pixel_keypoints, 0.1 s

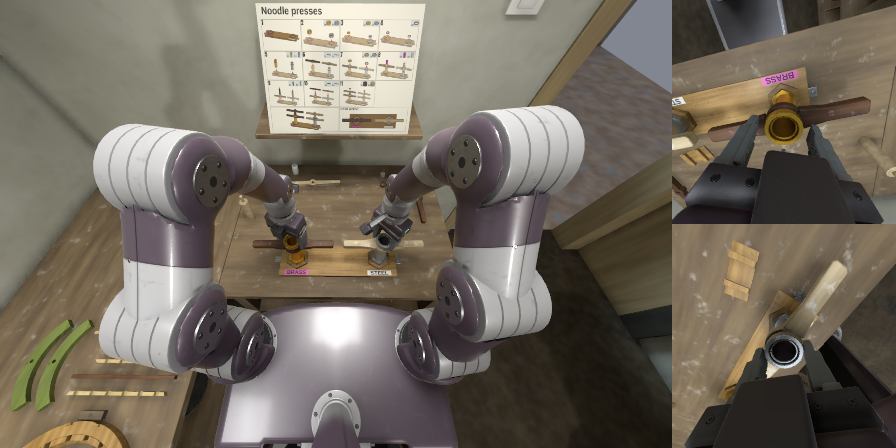R 147 46 690, 0 55 83, 68 61 -41, 52. L -133 45 690, 0 55 84, -92 -33 22, 70. Base. Head 0 57. Camera 754, 0 -55 -84

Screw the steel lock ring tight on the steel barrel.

R556488500544509504551535498 L447487500 B500500500 E499500
